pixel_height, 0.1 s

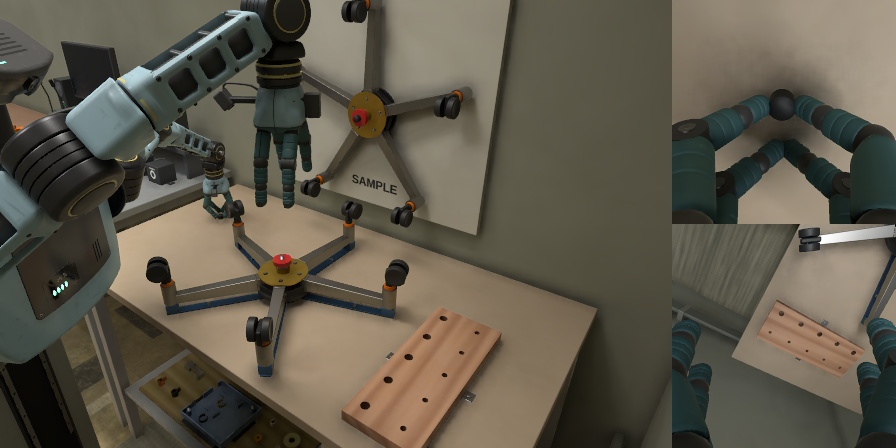R -75 256 630, 0 100 0, 13 0 99, 112, tips 19 -66 131, 19 66 131, -19 66 131, -19 -66 131. L -401 698 1429, -1 100 7, -99 0 -15, 14, tips 19 13 130, 19 -17 131, -19 -6 130, -19 6 130. Base. Camera 715, -1 46 89, 100 1 0

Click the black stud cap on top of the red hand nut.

R285178459 L219211016500500500486t500491497i500516494m500513493r500487493 B500500500
